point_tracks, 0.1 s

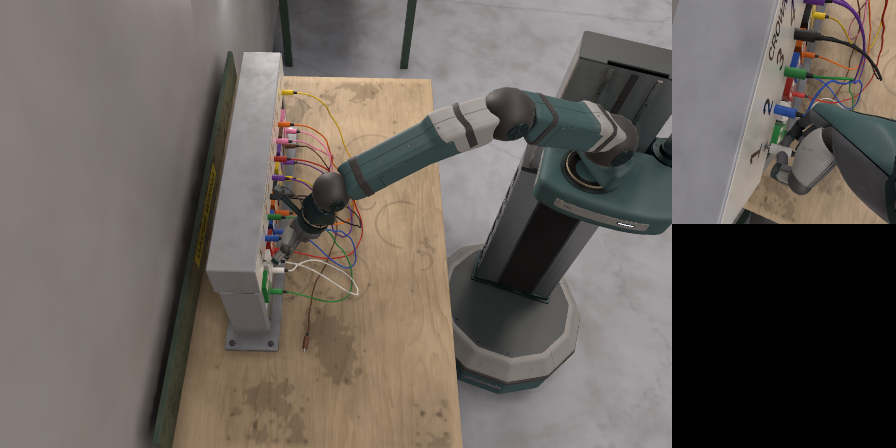R -135 86 1232, -59 80 10, 6 -8 99, 2, tips 16 34 107, 18 57 109, 7 45 62. Base. Camera 1340, 0 -54 -84
0: (304.7, 218.3, 1.220)
1: (271.4, 263.9, 1.221)
2: (273.1, 262.3, 1.243)
3: (0.016, 0.034, 0.107)
4: (0.018, 0.057, 0.109)
5: (0.007, 0.045, 0.062)
base: (0.000, 0.000, 0.000)

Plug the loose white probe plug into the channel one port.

0: (306.8, 219.0, 1.219)
1: (273.6, 264.5, 1.222)
2: (275.1, 263.1, 1.241)
3: (0.019, 0.046, 0.100)
4: (0.021, 0.044, 0.102)
5: (0.007, 0.045, 0.063)
base: (0.000, 0.000, -0.001)
